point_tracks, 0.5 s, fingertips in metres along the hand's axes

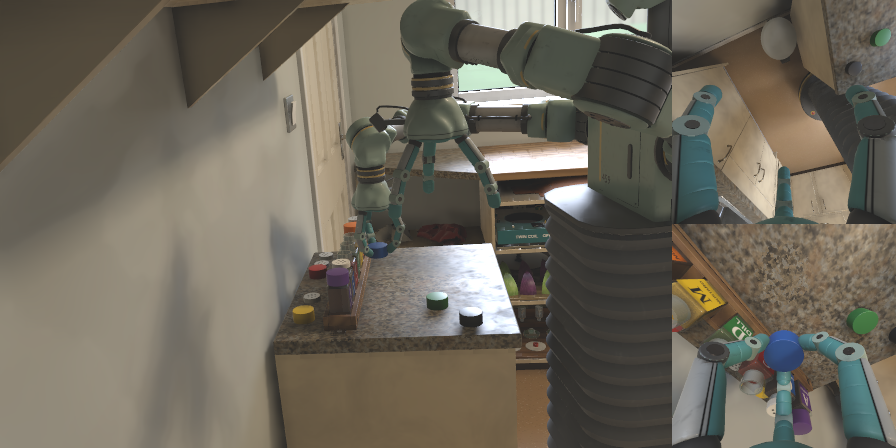R 90 50 1429, 10 96 28, 31 24 -92, 38, tips 0 -27 146, 23 14 146, -24 13 145. L 153 -39 973, 10 95 28, -5 -28 96, 142, tips 0 82 147, 71 -41 147, -71 -41 147. Base. Camera 568, -10 -95 -28
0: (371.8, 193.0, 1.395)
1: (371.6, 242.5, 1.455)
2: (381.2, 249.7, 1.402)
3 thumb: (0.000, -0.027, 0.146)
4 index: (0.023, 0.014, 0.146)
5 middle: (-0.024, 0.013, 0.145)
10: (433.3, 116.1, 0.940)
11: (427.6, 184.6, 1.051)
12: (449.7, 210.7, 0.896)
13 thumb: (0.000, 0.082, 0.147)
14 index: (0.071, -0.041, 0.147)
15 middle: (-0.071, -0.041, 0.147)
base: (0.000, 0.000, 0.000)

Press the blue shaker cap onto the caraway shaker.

0: (334.5, 192.2, 1.318)
1: (337.0, 245.5, 1.372)
2: (343.5, 251.2, 1.332)
3 thumb: (0.000, -0.002, 0.134)
4 index: (-0.008, -0.005, 0.127)
5 middle: (0.006, -0.004, 0.128)
10: (433.3, 116.5, 0.939)
11: (427.7, 185.0, 1.050)
12: (449.8, 211.2, 0.895)
